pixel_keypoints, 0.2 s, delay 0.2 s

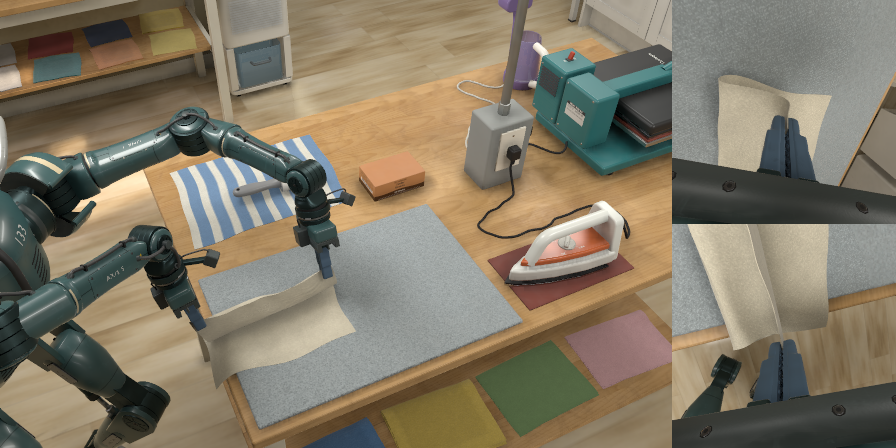R -265 189 1319, 28 75 60, 40 48 -78, 2. L -21 97 1409, 17 89 42, 38 33 -86, 2. Camera 1129, -2 -72 -69

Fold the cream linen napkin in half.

R337586503363648500365655503 L480499500492578503489574499
